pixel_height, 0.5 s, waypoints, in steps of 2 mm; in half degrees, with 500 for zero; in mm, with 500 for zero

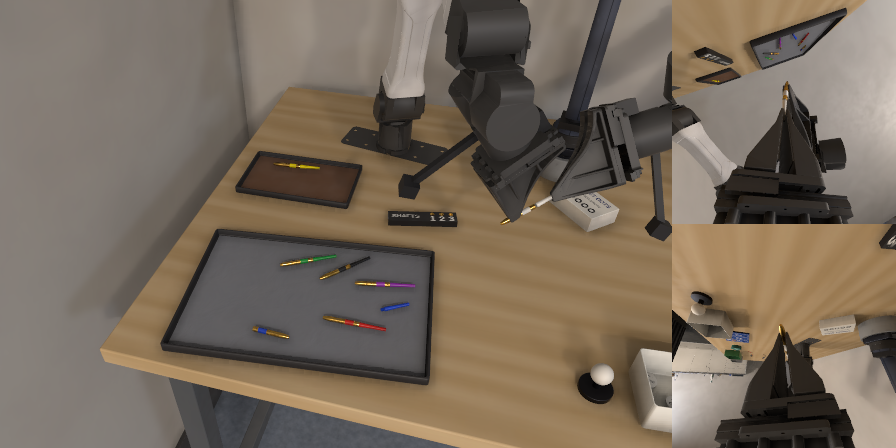R 227 474 585, 58 82 -2, -18 14 97, 5. L 290 453 597, -95 31 -8, -10 -50 -86, 3. Camera 1398, 0 64 77, 100 0 0

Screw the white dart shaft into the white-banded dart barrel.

R510212462499500501495 L559194472394556482497
